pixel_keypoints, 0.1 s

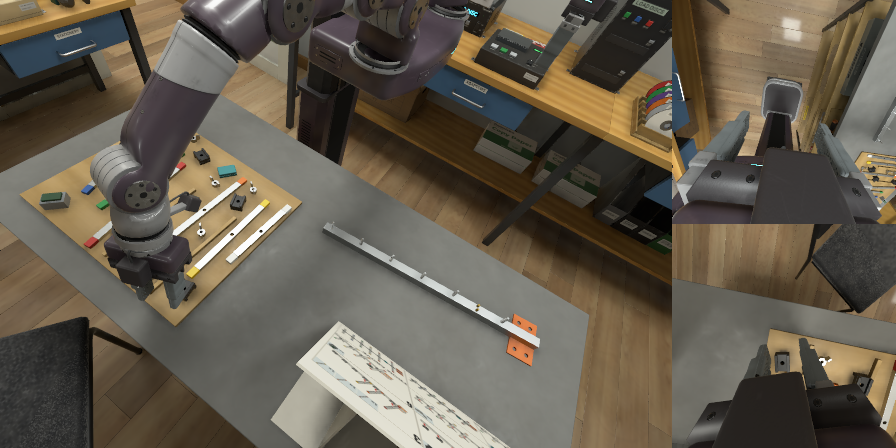R -284 113 513, -20 74 64, -97 -25 0, 42. L 456 -366 674, -16 56 81, -56 63 -54, 94. Base. Camera 593, 16 -56 -81

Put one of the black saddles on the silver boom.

R316523507347605510311589512 L758147500706257500716230500 B500500500
